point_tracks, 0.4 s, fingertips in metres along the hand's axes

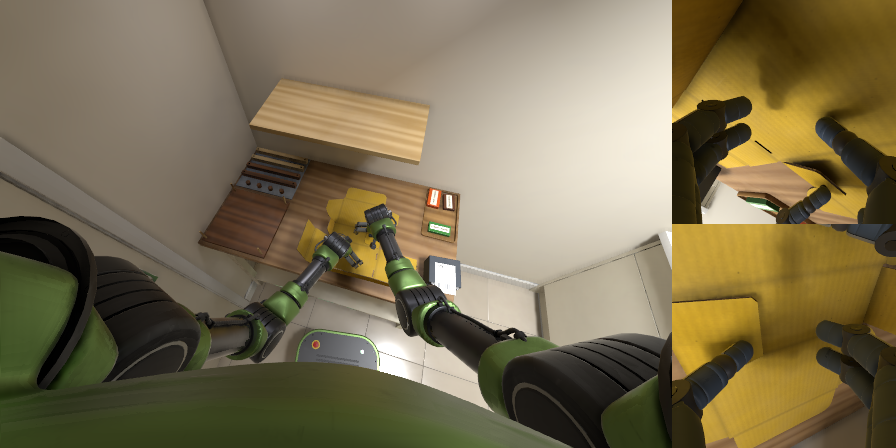R 123 38 1047, -36 17 92, -90 -34 -29, 49, tips 0 -33 146, 12 33 147, -12 33 146. L 76 137 1013, 47 49 74, -40 -63 67, 49, tips 0 34 145, 12 -33 146, -12 -33 146. Base. Head 8 61. Camera 982, 0 -49 -87
0: (378.4, 227.5, 0.936)
1: (370.6, 234.4, 1.056)
2: (356.8, 229.2, 1.037)
3 thumb: (0.000, -0.033, 0.146)
4 index: (0.012, 0.033, 0.147)
5 middle: (-0.012, 0.033, 0.146)
10: (340.1, 243.7, 0.925)
11: (349.6, 250.0, 1.036)
12: (357.0, 262.1, 0.990)
13 thumb: (0.000, 0.034, 0.145)
14 index: (0.012, -0.033, 0.146)
15 middle: (-0.012, -0.033, 0.146)
base: (0.000, 0.000, 0.000)
head: (0.137, 1.065)

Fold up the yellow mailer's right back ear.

0: (377.9, 227.6, 0.940)
1: (370.2, 234.4, 1.060)
2: (356.3, 229.2, 1.040)
3 thumb: (0.000, -0.033, 0.145)
10: (339.8, 245.5, 0.939)
11: (348.2, 251.1, 1.056)
12: (357.7, 266.3, 0.993)
13 thumb: (0.000, 0.054, 0.147)
14 index: (0.012, -0.032, 0.146)
15 middle: (-0.012, -0.033, 0.147)
